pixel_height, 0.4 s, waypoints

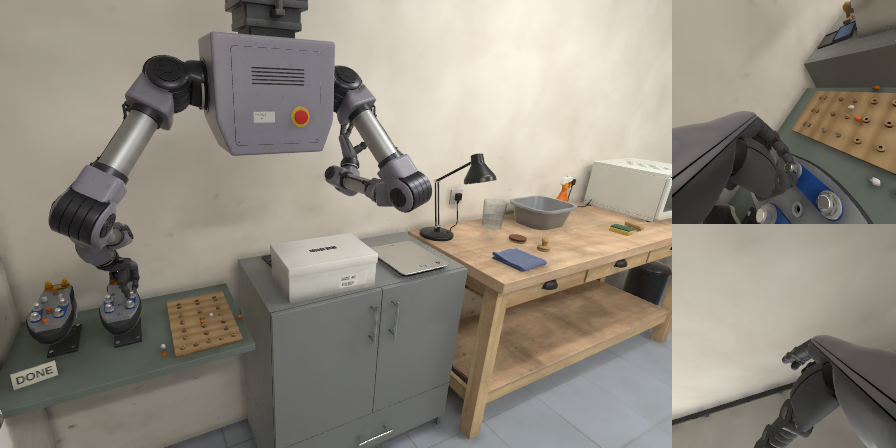R 103 149 1405, 64 -68 35, -73 -41 55, 96, tips 15 -12 123, 26 105 124, 5 106 125, -16 106 122, -40 102 103. L -620 625 1051, -1 100 0, -3 0 -100, 2, tips 16 -34 124, 21 -58 125, 5 -44 67, -12 -41 59, -27 -38 55. Base. Camera 813, 1 34 94, 100 -3 0

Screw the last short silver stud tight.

R363128664499501501500 L129290189500508499498t503468485i498528485m500500497r500499497l500499498 B500500500
